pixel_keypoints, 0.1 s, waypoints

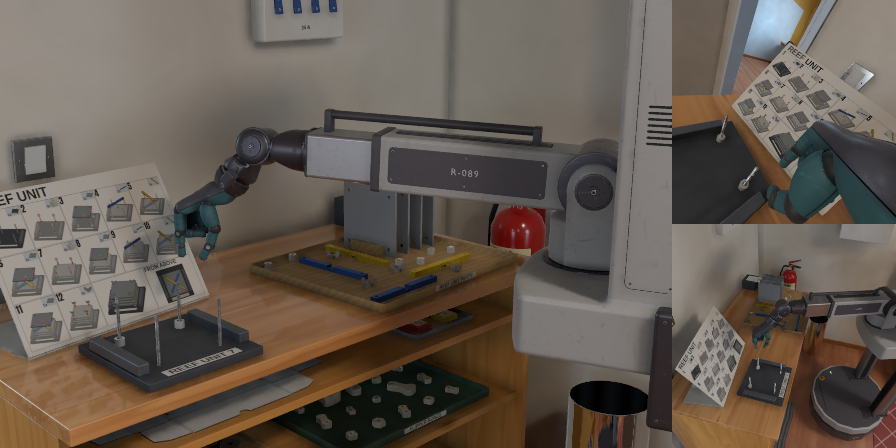R -260 50 1671, -8 99 13, -95 -11 31, 10, tips 15 26 122, 15 69 123, 6 35 83, -8 31 76, -18 31 68. Base. Camera 627, -1 -97 -25

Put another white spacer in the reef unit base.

R385425517389523516372519518t499500501i500500500m501501503r500500501l500501501 B500501500
